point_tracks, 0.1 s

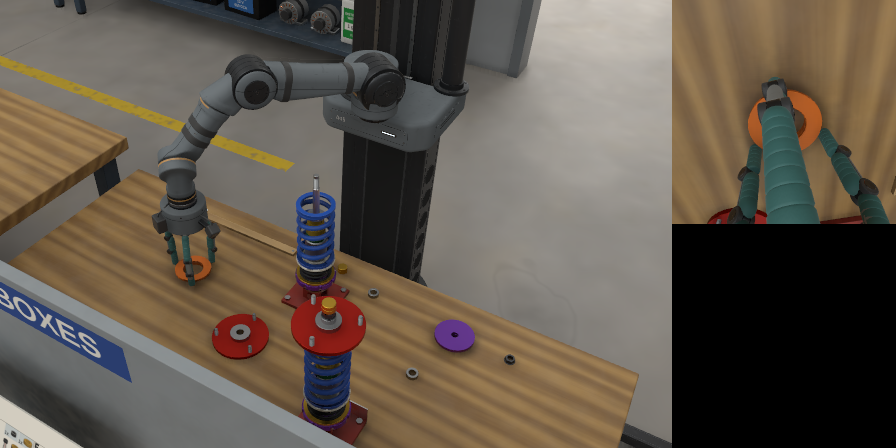R -343 101 1626, -2 77 64, -10 -64 76, 85. Base. Camera 1159, 2 -76 -65
0: (185.9, 226.9, 1.549)
1: (190.4, 280.6, 1.586)
2: (193.2, 250.4, 1.666)
base: (0.000, 0.000, 0.000)

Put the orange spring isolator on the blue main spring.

0: (185.8, 225.1, 1.545)
1: (190.3, 278.5, 1.583)
2: (193.0, 249.2, 1.661)
